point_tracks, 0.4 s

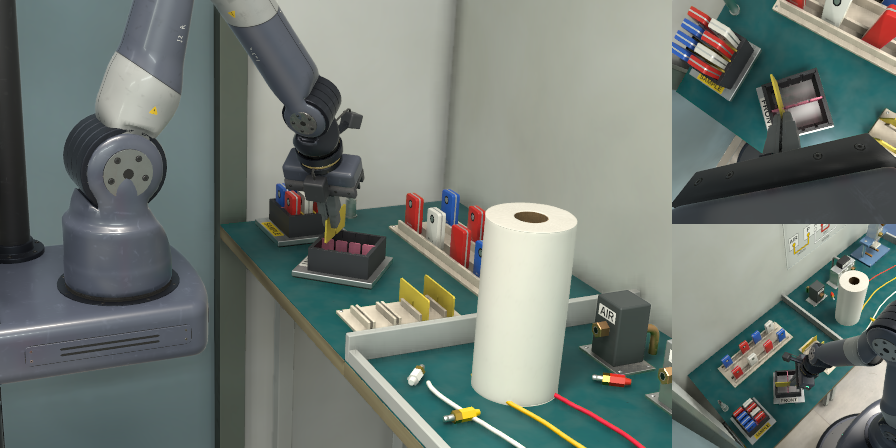R -7 -9 1735, 12 70 70, 94 14 -30, 1. Base. Camera 677, 3 -94 -34
0: (320.3, 159.8, 1.651)
1: (323.8, 216.3, 1.738)
2: (336.7, 218.2, 1.732)
base: (0.000, 0.000, 0.000)

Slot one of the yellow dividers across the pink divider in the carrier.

0: (319.9, 159.0, 1.654)
1: (323.7, 215.4, 1.741)
2: (335.9, 217.2, 1.735)
